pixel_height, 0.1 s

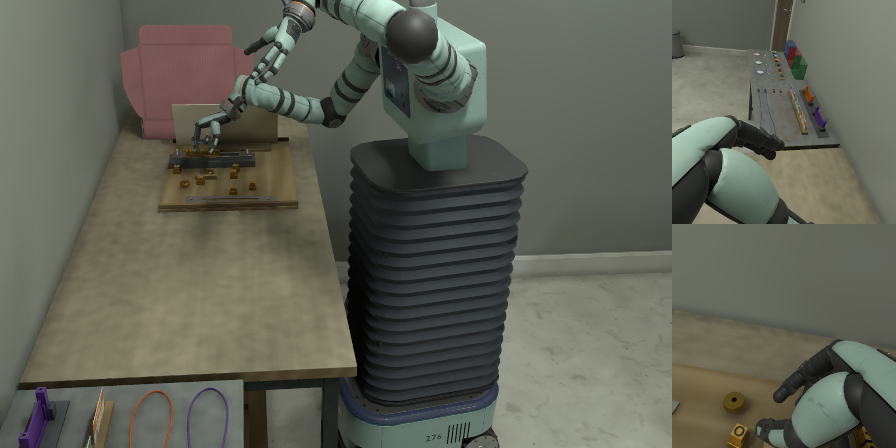R -334 766 1893, -11 83 -55, -98 0 19, 10, tips 13 24 104, 13 55 105, 5 36 62. L -151 402 1440, -78 63 -4, -24 -24 94, 81, tips 13 10 103, 18 -89 104, 3 -89 105. Base. Camera 860, 1 46 89, 100 -2 0

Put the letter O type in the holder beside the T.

R202152087500500500499t500500500i500499500m500500500 L251063458 B500500500
